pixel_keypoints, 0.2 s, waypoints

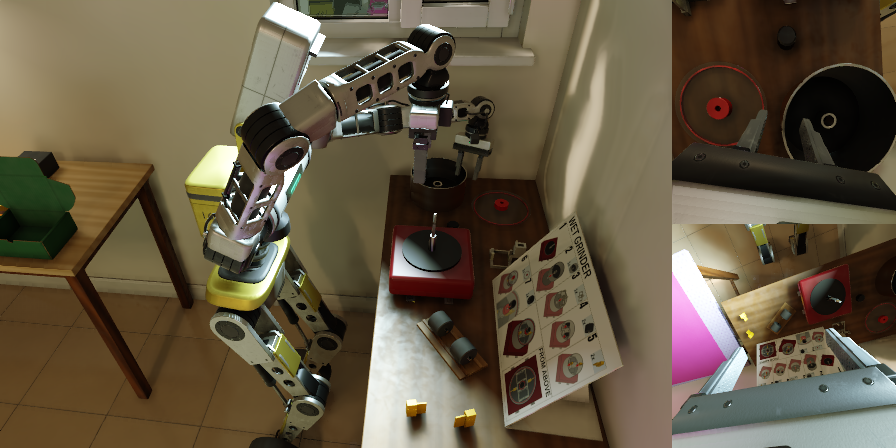R 163 -124 911, 6 76 65, 23 -64 73, 110. L 415 -160 1539, -10 90 43, -86 -30 42, 46. Base. Camera 1012, -6 -76 -65

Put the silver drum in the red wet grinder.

R589313500 L636379506618428505638436506 B500500500
